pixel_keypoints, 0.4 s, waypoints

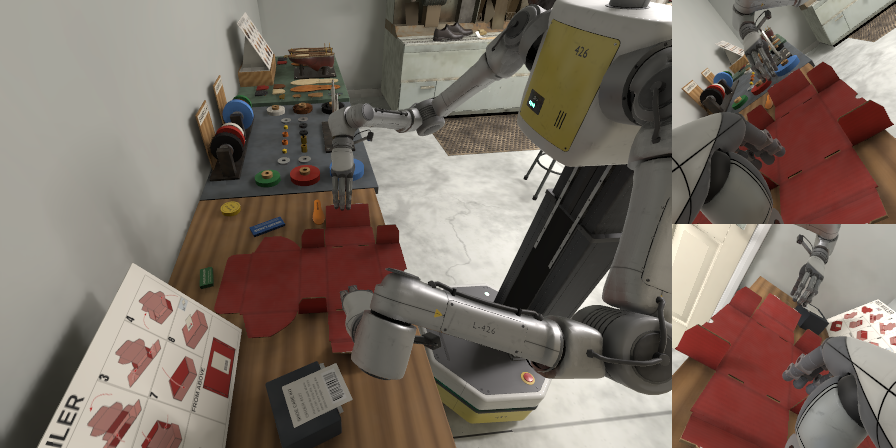R 34 -87 1029, 2 85 52, -9 52 -85, 104, tips 9 -10 133, 24 112 135, 7 113 136, -11 113 132. L 59 215 679, 0 64 77, 20 75 -63, 104, tips 9 10 133, 25 -113 135, 7 -113 135, -11 -113 131. Base. Camera 715, -2 -76 -65

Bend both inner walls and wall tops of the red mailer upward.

R512415545512465522514479511t500500501i500500500m500501500r500500500 L536647520533706561527617522t500500500i500501500m500500500r500499500 B500500500
